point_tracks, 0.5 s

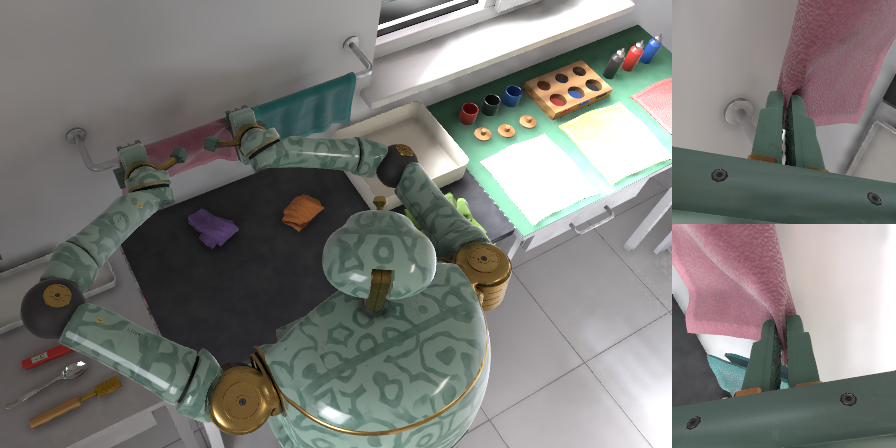R -232 -220 1431, -45 -37 82, -18 -86 -48, 7. L -430 -138 1356, -44 -37 82, 18 86 48, 5. Base. Camera 1451, 6 -56 -83
0: (248.3, 137.3, 1.333)
1: (231.5, 129.0, 1.438)
2: (228.3, 117.5, 1.425)
10: (140.4, 174.8, 1.258)
11: (131.6, 162.4, 1.362)
12: (127.6, 151.6, 1.350)
base: (0.000, 0.000, 0.000)

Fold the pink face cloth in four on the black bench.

0: (249.5, 138.2, 1.329)
1: (232.7, 130.0, 1.433)
2: (229.5, 118.3, 1.420)
10: (141.5, 176.4, 1.253)
11: (132.4, 163.2, 1.357)
12: (129.2, 154.5, 1.347)
